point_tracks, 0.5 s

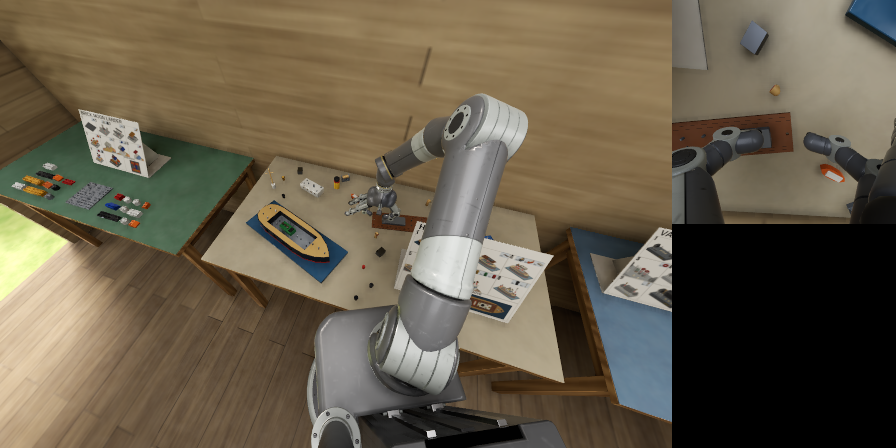R 177 -33 1022, 0 58 82, -96 -23 16, 44, tips 0 -35 158, 30 125 157, 0 32 160, -30 125 157. Base. Camera 926, 0 -57 -82
0: (380.5, 196.7, 0.924)
1: (383.5, 216.9, 1.017)
2: (368.9, 213.6, 1.027)
3: (0.000, -0.035, 0.158)
4: (0.030, 0.125, 0.157)
5: (0.000, 0.032, 0.160)
6: (-0.030, 0.125, 0.157)
base: (0.000, 0.000, 0.000)

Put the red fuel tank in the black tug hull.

0: (408.5, 193.8, 0.943)
1: (407.7, 216.3, 1.028)
2: (395.7, 208.2, 1.054)
4: (0.030, 0.124, 0.157)
